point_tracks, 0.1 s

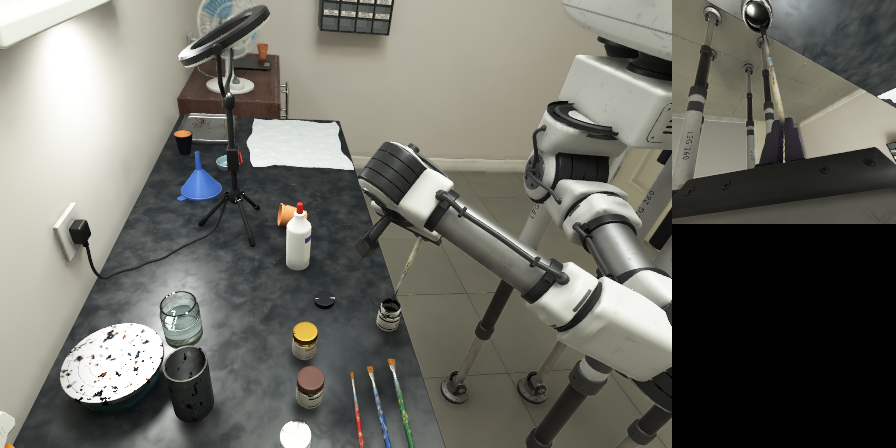R 148 14 686, 36 32 88, -77 -43 47, 5. Camera 577, 9 -81 -58
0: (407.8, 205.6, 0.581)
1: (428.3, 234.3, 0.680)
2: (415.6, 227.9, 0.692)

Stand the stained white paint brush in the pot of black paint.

0: (403.5, 219.5, 0.589)
1: (422.9, 245.7, 0.689)
2: (412.9, 240.4, 0.699)
